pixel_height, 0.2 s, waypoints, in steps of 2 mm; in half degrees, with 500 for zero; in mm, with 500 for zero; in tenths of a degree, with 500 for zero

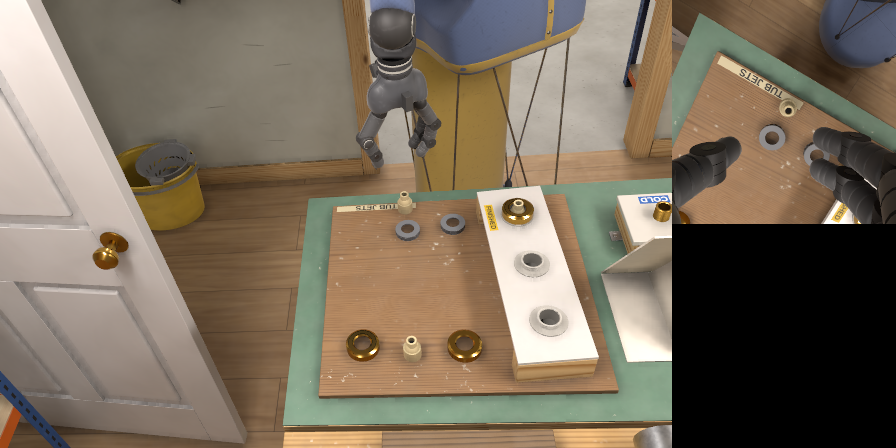R 23 809 978, 0 100 0, 92 0 39, 62, tips 0 -50 177, 15 35 178, -15 35 178. Base. Camera 1880, -9 71 70, 99 13 0

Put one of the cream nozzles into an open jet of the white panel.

R401158521500500500480t500512500i500490500m500490500 B500500500
